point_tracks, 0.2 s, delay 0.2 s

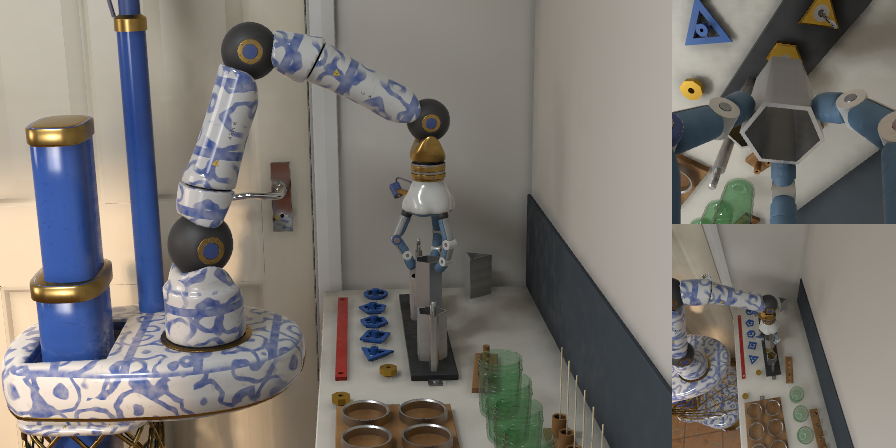R 164 66 1871, 2 97 24, 99 -5 10, 42, tips 0 -29 146, 24 14 146, -26 15 146. Base. Camera 720, -3 -97 -26
0: (427.3, 194.0, 1.842)
1: (410.0, 261.0, 1.868)
2: (444.7, 259.2, 1.874)
3: (0.000, -0.029, 0.146)
4: (0.024, 0.014, 0.146)
5: (-0.026, 0.015, 0.146)
base: (0.000, 0.000, 0.000)

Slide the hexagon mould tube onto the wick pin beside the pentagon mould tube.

0: (427.4, 220.9, 1.855)
1: (414.4, 286.9, 1.882)
2: (440.6, 285.5, 1.887)
3: (0.000, -0.024, 0.145)
4: (0.017, 0.011, 0.143)
5: (-0.019, 0.010, 0.144)
